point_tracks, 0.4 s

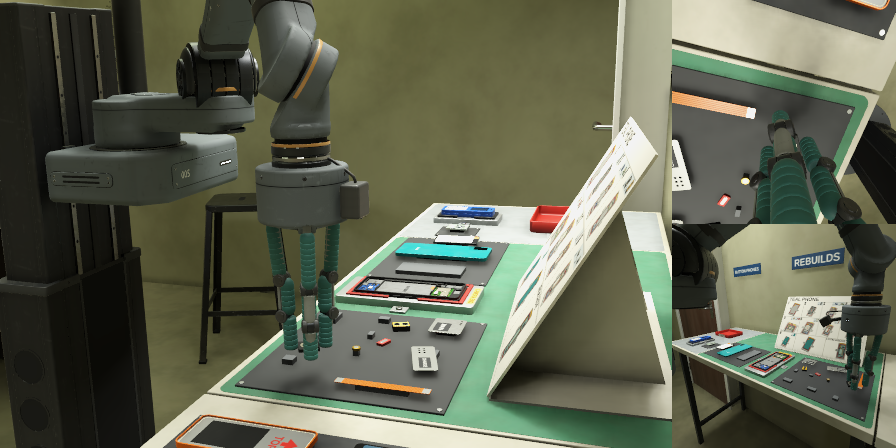R -30 130 839, 3 98 21, -80 15 -58, 29. Base. Camera 358, -3 -98 -22
0: (303.7, 234.6, 0.814)
1: (325.7, 333.5, 0.853)
2: (289.6, 344.0, 0.825)
base: (0.000, 0.000, 0.000)

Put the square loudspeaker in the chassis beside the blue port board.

0: (324.5, 214.0, 0.889)
1: (344.2, 306.3, 0.926)
2: (311.1, 313.5, 0.904)
